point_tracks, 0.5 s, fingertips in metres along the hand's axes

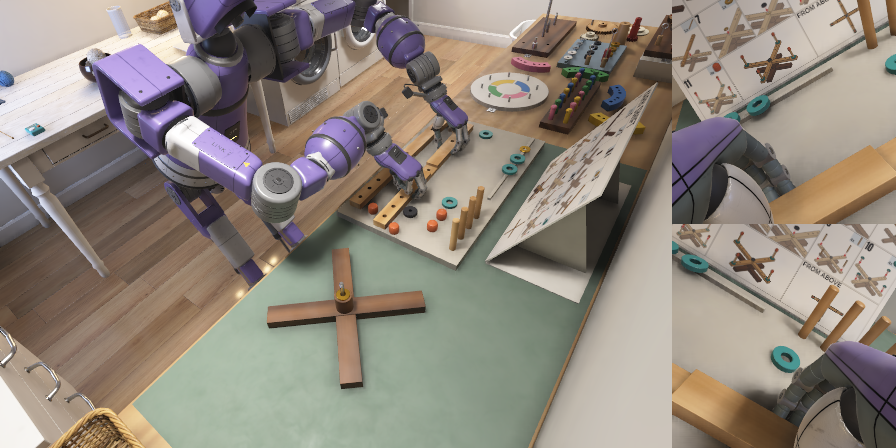R 183 -87 1066, 17 64 74, 79 36 -50, 28, tips 15 27 124, 23 70 125, 7 70 125, -10 41 61. L 312 -217 1180, 4 77 64, -79 -36 48, 28, tips 15 -27 123, 23 -69 125, 6 -69 124, -10 -41 58. Base. Camera 736, -10 -71 -70
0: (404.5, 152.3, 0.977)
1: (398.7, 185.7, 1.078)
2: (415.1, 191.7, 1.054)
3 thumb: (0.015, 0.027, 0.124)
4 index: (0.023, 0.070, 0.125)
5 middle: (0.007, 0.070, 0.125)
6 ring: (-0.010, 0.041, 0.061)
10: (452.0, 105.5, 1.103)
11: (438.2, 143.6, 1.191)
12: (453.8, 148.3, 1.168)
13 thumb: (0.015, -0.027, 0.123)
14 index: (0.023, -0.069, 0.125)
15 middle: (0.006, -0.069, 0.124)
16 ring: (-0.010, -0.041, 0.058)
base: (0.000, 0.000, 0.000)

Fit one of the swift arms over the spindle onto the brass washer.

0: (405.5, 142.7, 0.951)
1: (401.9, 178.8, 1.048)
2: (413.6, 182.7, 1.033)
3 thumb: (0.019, 0.061, 0.110)
4 index: (0.021, 0.049, 0.119)
5 middle: (0.005, 0.053, 0.118)
6 ring: (-0.010, 0.042, 0.057)
10: (452.1, 95.3, 1.080)
11: (440.5, 135.6, 1.165)
12: (451.7, 138.7, 1.149)
13 thumb: (0.019, -0.062, 0.108)
14 index: (0.021, -0.051, 0.119)
15 middle: (0.005, -0.051, 0.117)
16 ring: (-0.010, -0.042, 0.057)
